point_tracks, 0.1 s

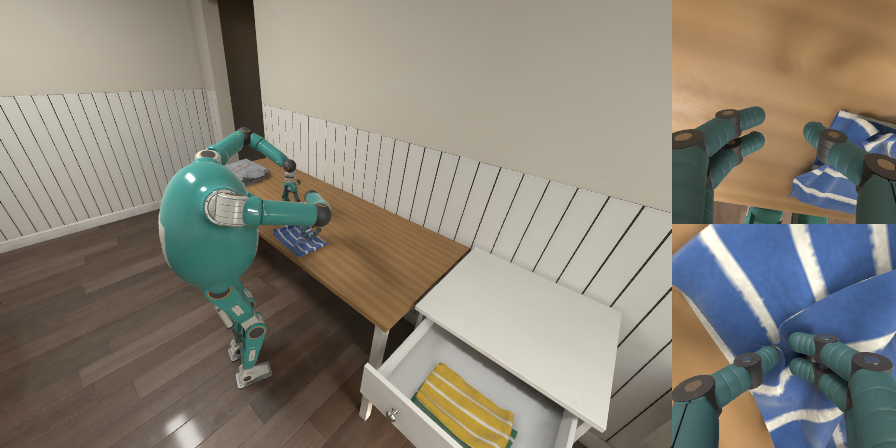R -135 68 1499, -7 85 51, -95 10 -29, 7, tips 0 -13 143, 12 12 145, -12 12 145. L -260 -113 1634, -4 85 52, 82 33 -47, 31, tips 0 24 146, 12 -23 147, -12 -23 147. Base. Camera 1666, 5 -85 -52
0: (310.2, 216.3, 1.437)
1: (312.2, 235.4, 1.503)
2: (307.2, 236.0, 1.495)
3: (0.000, -0.013, 0.143)
4: (0.012, 0.012, 0.145)
5: (-0.012, 0.012, 0.145)
10: (289.6, 184.6, 1.571)
11: (293.8, 204.9, 1.622)
12: (287.3, 202.4, 1.646)
13: (0.000, 0.024, 0.146)
14: (0.012, -0.023, 0.147)
15: (-0.012, -0.023, 0.147)
base: (0.000, 0.000, 0.000)

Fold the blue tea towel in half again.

0: (310.2, 216.6, 1.438)
1: (311.9, 235.8, 1.503)
2: (307.5, 236.3, 1.496)
3: (0.000, -0.009, 0.142)
4: (0.012, 0.010, 0.144)
5: (-0.012, 0.009, 0.144)
10: (289.7, 184.7, 1.572)
11: (293.8, 205.0, 1.622)
12: (287.3, 202.4, 1.646)
13: (0.000, 0.025, 0.146)
15: (-0.012, -0.024, 0.147)
